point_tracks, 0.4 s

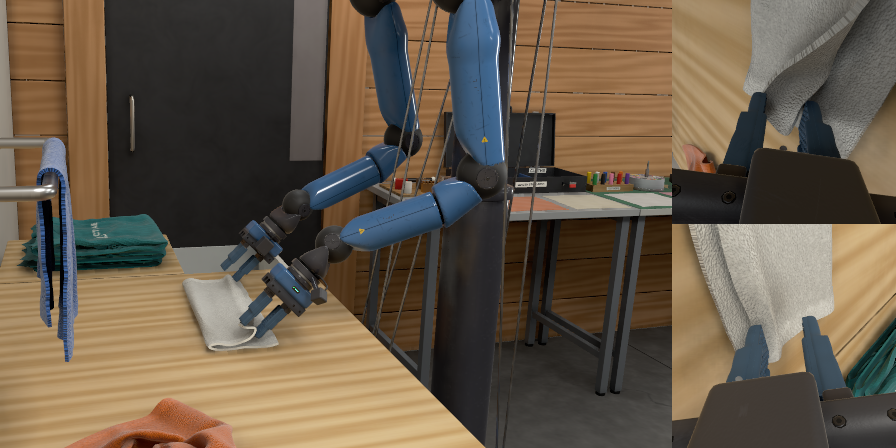R -249 111 1839, -71 70 -7, -63 -67 -39, 30. L -162 197 1499, -71 70 -8, 62 68 39, 29. Base. Camera 1384, 4 -97 -23
0: (266.6, 234.2, 1.847)
1: (238.0, 276.2, 1.849)
2: (223.7, 262.6, 1.829)
10: (296.0, 280.3, 1.509)
11: (260.5, 331.5, 1.509)
12: (243.6, 315.7, 1.490)
base: (0.000, 0.000, 0.000)

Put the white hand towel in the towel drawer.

0: (273.5, 232.5, 1.852)
1: (244.8, 274.3, 1.853)
2: (230.6, 260.7, 1.833)
10: (303.8, 277.8, 1.512)
11: (268.7, 329.0, 1.513)
12: (251.9, 313.4, 1.494)
